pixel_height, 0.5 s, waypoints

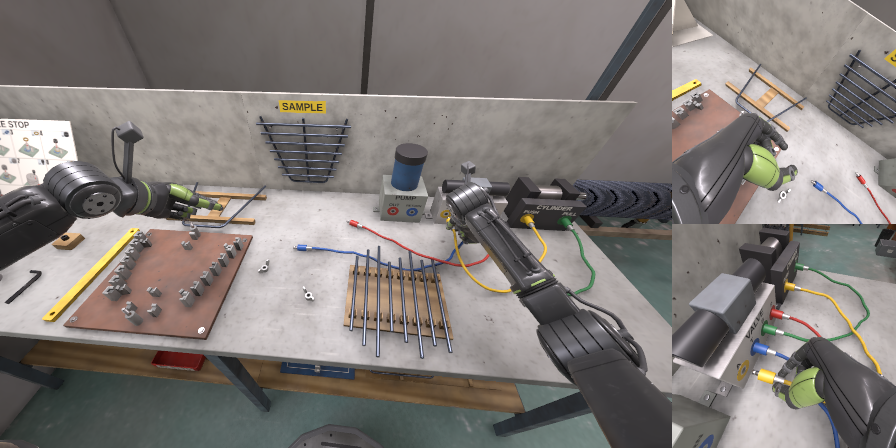R 346 503 516, -17 84 52, 96 25 -8, 0, tips 16 36 124, 16 59 125, 7 44 65, -10 42 58, -21 41 53. L -278 352 438, 73 61 32, 60 -34 -72, 14, tips 15 -26 125, 15 -67 125, 7 -43 74, -10 -40 66, -21 -39 60. Base. Camera 552, 0 69 73, 100 0 0

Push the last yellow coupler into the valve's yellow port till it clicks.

R452225050500500500499t499505498i501495498m500500500r500500501l500500500 L213204200t500500500i500500500m500500500r500500500l499500499
